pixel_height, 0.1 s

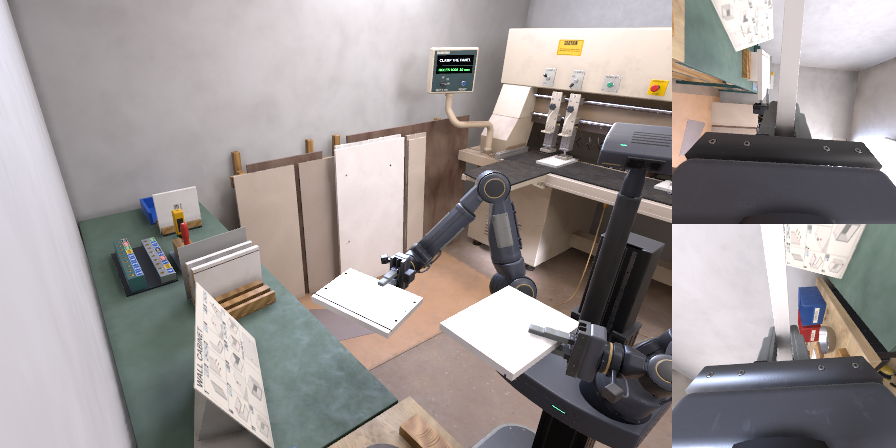R 129 676 989, -63 1 -78, 0 100 1, 18. L 416 591 681, -86 0 51, 0 -100 0, 18. Base. Camera 946, 0 43 90, 100 1 0

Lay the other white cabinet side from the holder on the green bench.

R379297235498516501483 L533334357501500501482 B500500500
